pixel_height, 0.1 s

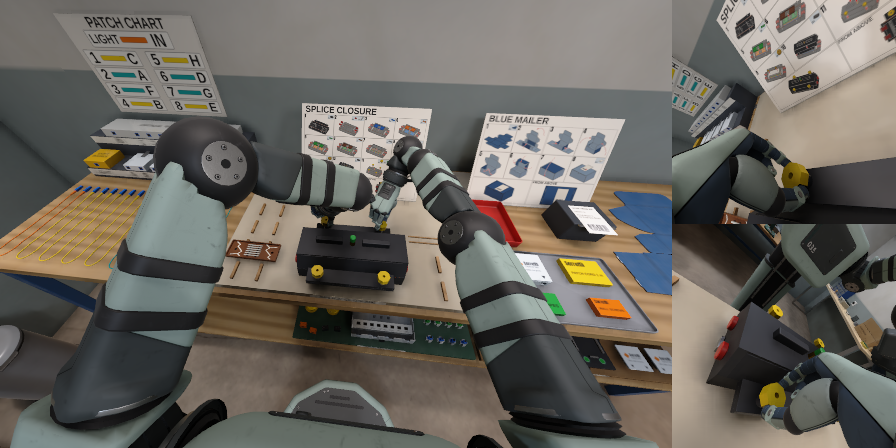R 131 480 422, 0 100 0, -61 0 -79, 13, tips 13 24 105, 13 63 106, 5 36 62, -9 34 55. L -30 482 435, 0 100 0, 52 0 -86, 14, tips 13 -19 104, 13 -56 105, 5 -36 62, -9 -34 55. Base. Head 6 49. Camera 583, 0 76 66, 100 0 0

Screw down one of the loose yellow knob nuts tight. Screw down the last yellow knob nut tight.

R381222102500505500487t500508497i501490498m500500500r500500499 L325219100500505500486t501485496i501513496m500500497r500500497 B500500500
